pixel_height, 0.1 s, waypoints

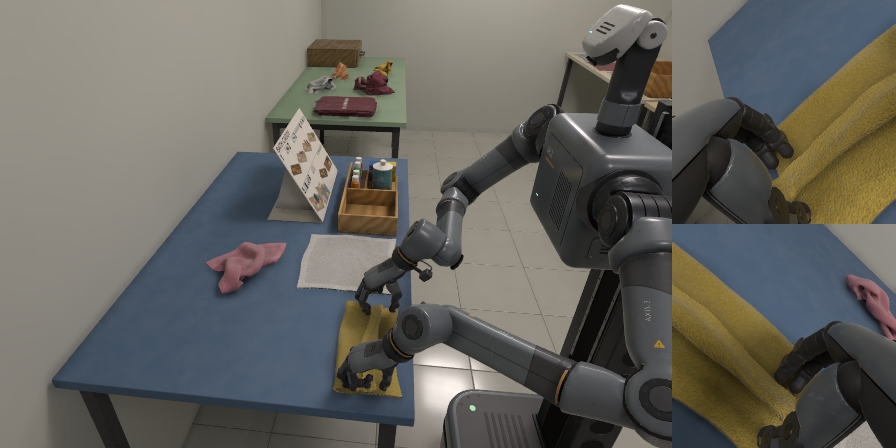R 106 761 843, 6 100 -1, -100 6 6, 44, tips 17 16 123, 26 77 124, 6 77 125, -13 40 67. L 63 763 619, 5 100 0, 98 -4 -21, 44, tips 17 -16 124, 26 -77 124, 6 -77 124, -13 -40 66. Base. Camera 789, 0 52 85, 100 1 0

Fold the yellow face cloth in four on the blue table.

R383307028500500500501t500500500i500500500m500500500r500500500 L372382025500500500501t500500500i500500500m500499499r500500500 B500500500
